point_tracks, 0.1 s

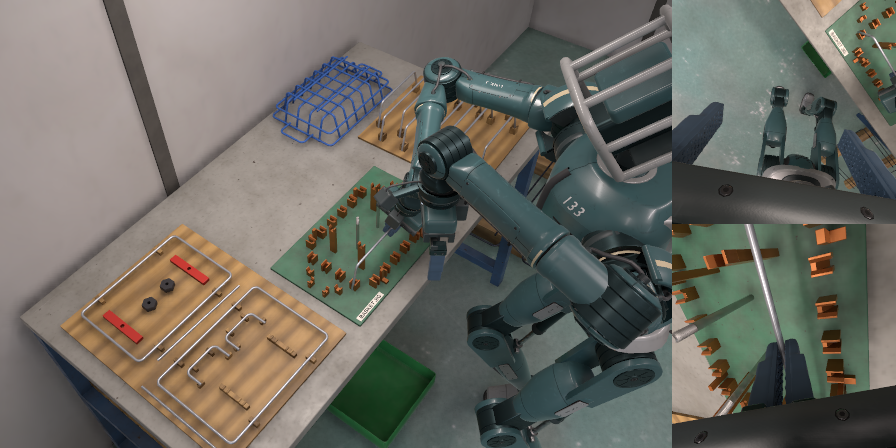R 128 12 1558, -24 45 86, 76 64 -13, 5. L 159 33 1091, 3 64 77, 3 -77 64, 110. Base. Camera 1290, -3 -64 -77
0: (405.8, 203.9, 1.455)
1: (385.1, 224.9, 1.560)
2: (393.2, 231.7, 1.556)
10: (437.9, 193.9, 0.999)
11: (428.7, 213.2, 1.133)
12: (433.7, 275.2, 1.049)
base: (0.000, 0.000, 0.000)

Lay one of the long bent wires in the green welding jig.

0: (405.8, 204.5, 1.456)
1: (385.8, 226.0, 1.561)
2: (392.4, 231.5, 1.558)
10: (438.0, 193.9, 0.999)
11: (428.8, 213.2, 1.132)
12: (433.8, 275.3, 1.049)
